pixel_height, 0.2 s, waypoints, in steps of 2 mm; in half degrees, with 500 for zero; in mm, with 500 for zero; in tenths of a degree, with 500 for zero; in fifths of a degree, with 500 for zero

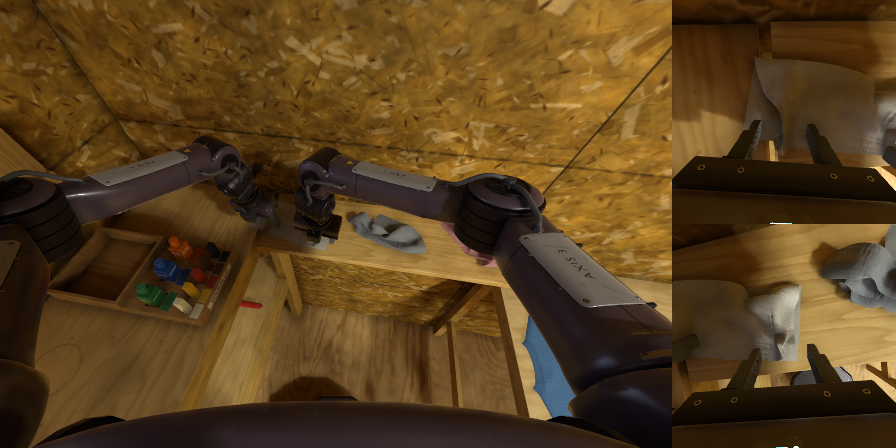R -44 595 422, -1 96 26, 97 8 -24, 60. L -204 609 490, 12 97 21, 95 -6 -30, 59. Base. Head 0 52. Camera 1635, 0 79 62, 100 0 0

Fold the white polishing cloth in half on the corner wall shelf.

R325232532502492500500 L266218517500500500500 B500500500 E500500
